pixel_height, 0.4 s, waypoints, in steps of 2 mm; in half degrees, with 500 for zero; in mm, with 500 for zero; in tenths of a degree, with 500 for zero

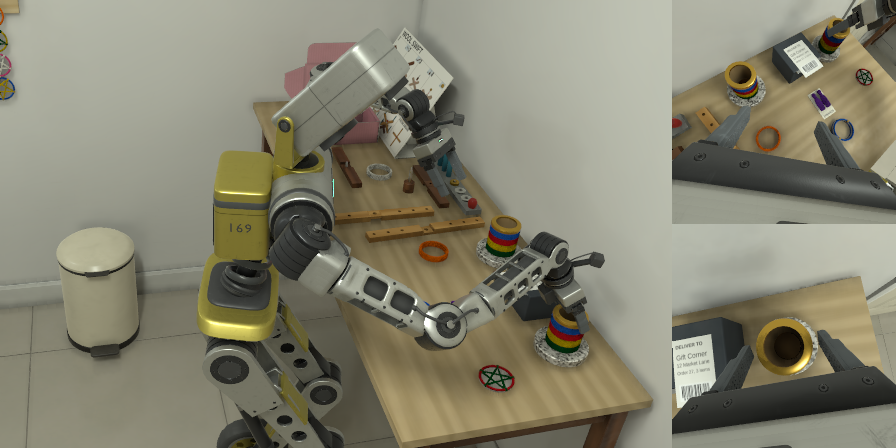R 597 1058 1319, 47 87 16, 31 1 -95, 90. L 358 939 1635, 53 78 -33, -53 0 -85, 90. Base. Camera 1947, 5 55 83, 100 -8 0

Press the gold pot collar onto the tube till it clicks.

R564294472500500500500 L451182504 B500500500
